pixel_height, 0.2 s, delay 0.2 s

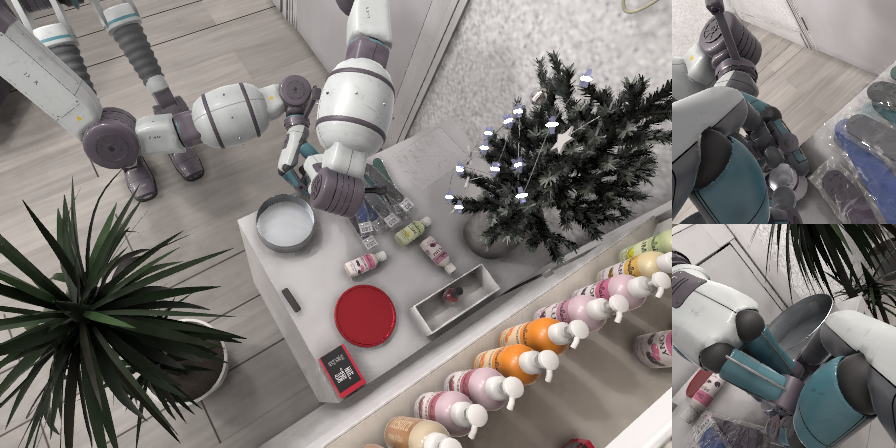R 63 917 481, 66 38 -64, -70 2 -71, 8, tips 22 39 153, 24 77 154, 9 56 79. L 63 912 473, 0 100 -1, 32 -1 -95, 10, tips 25 -37 133, 26 -79 135, 9 -55 79. Camera 932, 10 91 39, 99 -11 0

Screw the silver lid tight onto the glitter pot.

R319189014500499500492t502529489i505472489m500500501 L319191019500501500503t500503500i500497500m500500500
